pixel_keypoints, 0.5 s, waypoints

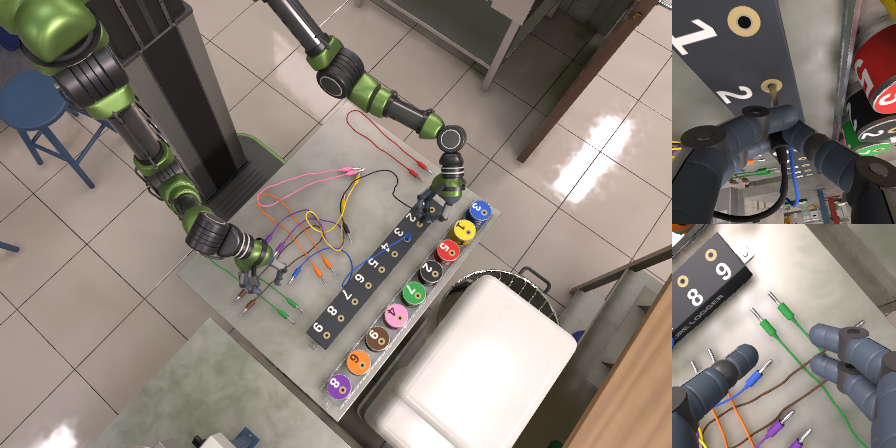R -173 150 1203, 17 66 73, -96 27 -2, 35, tips 0 -27 146, 12 26 146, -12 26 146. L 258 -20 1363, -38 68 62, 54 71 -45, 0, tips 0 8 144, 12 0 144, -12 -14 147. Base. Camera 1369, 1 -33 -94

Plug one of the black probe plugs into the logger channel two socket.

R417543500t500500500i500501500m500500500 L610443505t500494497i500502499m500513495 B500500500
